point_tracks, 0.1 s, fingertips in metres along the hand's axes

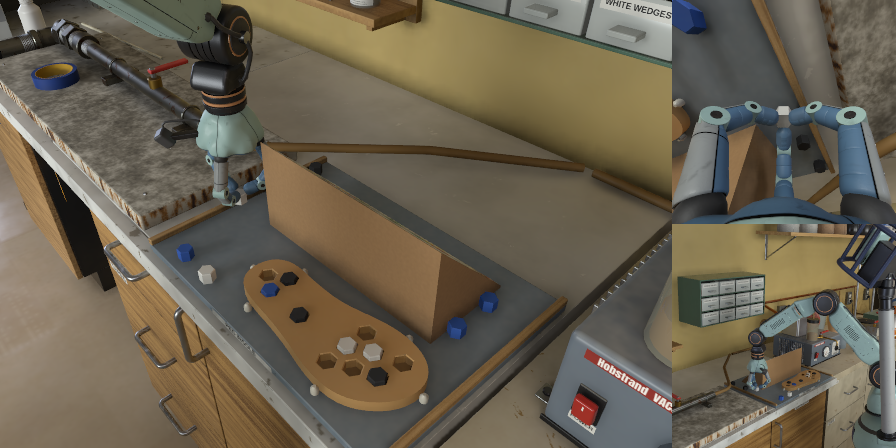R -149 -45 885, 2 79 62, 24 -60 76, 14, tips 0 -15 132, 13 7 132, -13 8 132. Base. Camera 554, -2 -79 -62
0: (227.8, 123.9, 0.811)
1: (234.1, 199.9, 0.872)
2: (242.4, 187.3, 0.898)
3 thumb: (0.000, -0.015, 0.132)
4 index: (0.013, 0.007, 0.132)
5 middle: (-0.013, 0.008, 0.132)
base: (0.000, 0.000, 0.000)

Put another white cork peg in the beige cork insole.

0: (217.6, 118.3, 0.795)
1: (226.1, 193.4, 0.862)
2: (232.2, 186.0, 0.877)
3 thumb: (0.000, -0.009, 0.128)
4 index: (0.005, 0.002, 0.126)
5 middle: (-0.005, 0.003, 0.126)
